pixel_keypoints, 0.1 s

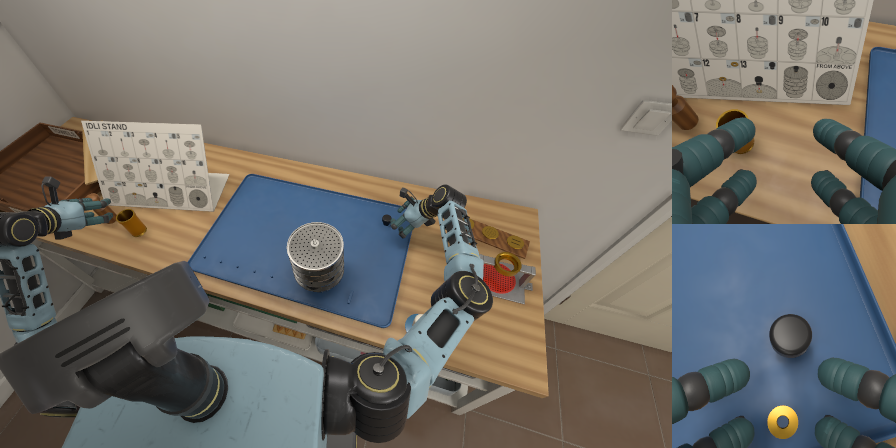R 200 -10 1050, -46 24 85, 54 -69 49, 33, tips 19 -24 109, 19 25 110, -19 25 110, -19 -24 109. L -617 -40 834, 7 -23 97, 100 3 -6, 34, tips 19 25 131, 19 -25 131, -19 -26 131, -19 26 131. Base. Camera 892, -4 -60 -80

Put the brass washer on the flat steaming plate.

R584483509555507506563488510t500501500i500500500m500500500r500500500 L220490500273476500251475500t500500500i500500500m500500500r500501500 B500500500
